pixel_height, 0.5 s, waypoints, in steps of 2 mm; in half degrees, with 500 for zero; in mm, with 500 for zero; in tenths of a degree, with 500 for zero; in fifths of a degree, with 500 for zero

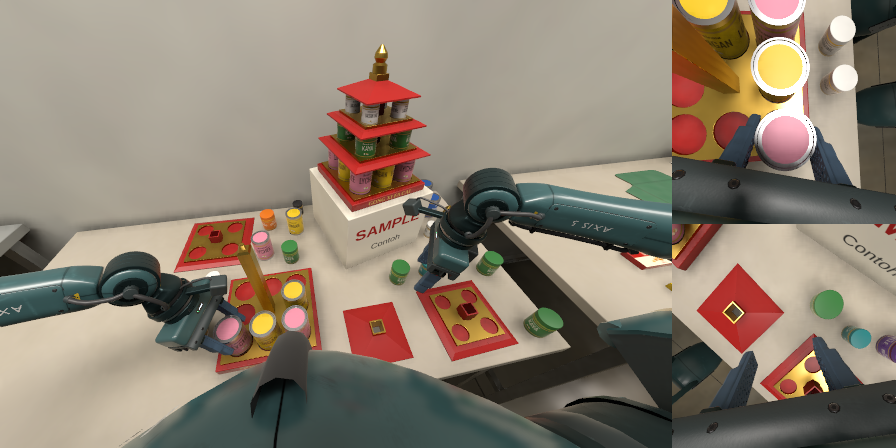R 180 394 266, -17 98 6, 34 0 94, 63. L -208 469 172, 40 92 -3, -8 0 -100, 52. Base. Head -10 44. Camera 1295, 0 69 72, 100 0 0

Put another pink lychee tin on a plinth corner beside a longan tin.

R422271450 L232334409500500500489 B500500500
